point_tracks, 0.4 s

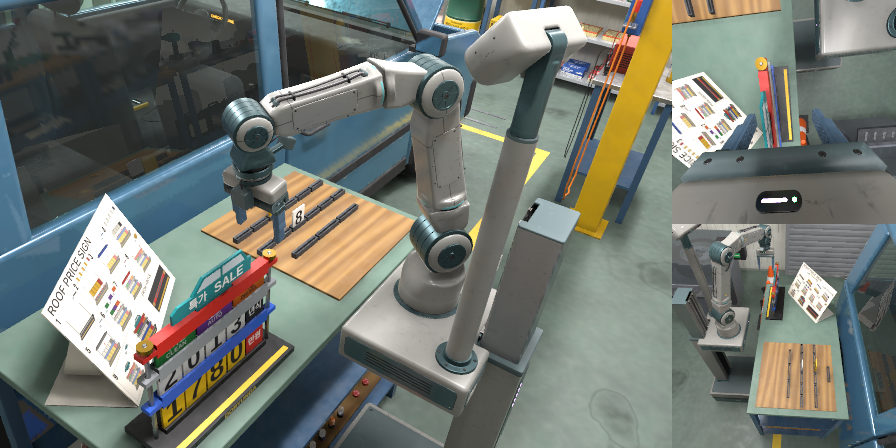R -142 4 1108, 0 73 68, 83 38 -40, 80. Base. Camera 1905, 9 -82 -56
0: (253.1, 174.6, 1.026)
1: (238.5, 214.9, 1.129)
2: (280.3, 235.2, 1.088)
base: (0.000, 0.000, 0.000)

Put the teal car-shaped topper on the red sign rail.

done
